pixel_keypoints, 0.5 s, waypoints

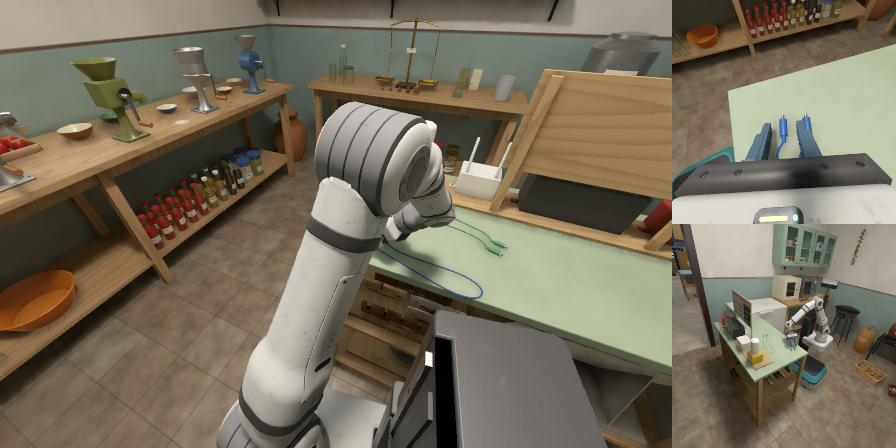R 103 25 769, -55 26 79, 62 -51 60, 35. Base. Head -75 40. Camera 1369, 0 -76 -64

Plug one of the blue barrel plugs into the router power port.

R560502525526524522536510521 B500500500 E501500
